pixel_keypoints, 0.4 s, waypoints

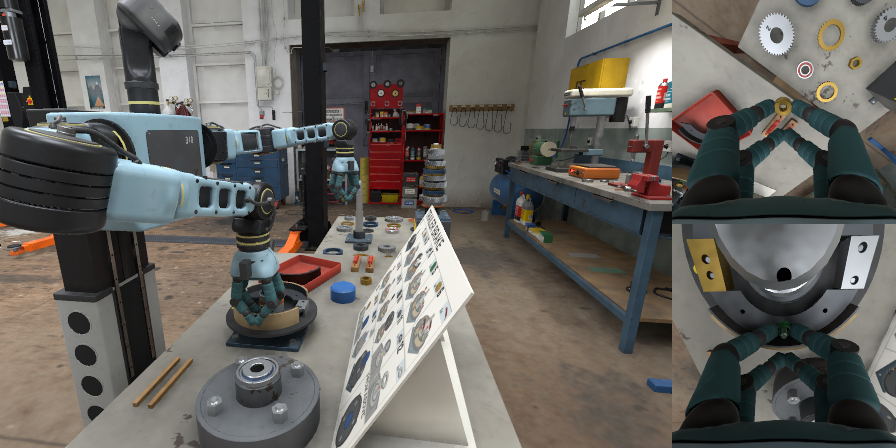R -148 172 691, 1 97 25, 99 3 -16, 10, tips 19 -13 130, 19 13 131, -19 6 130, -19 -5 131. L 31 -93 1223, 1 97 25, 89 -12 44, 13, tips 19 14 130, 19 -16 131, -19 -5 130, -19 5 130. Base. Camera 1258, -1 -97 -25

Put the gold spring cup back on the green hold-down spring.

R418544500414631500431633499t500497500i500503500m500503500r500497500 L508404500510457498506458502t500487495i500519492m500517490r500483490 B500500500
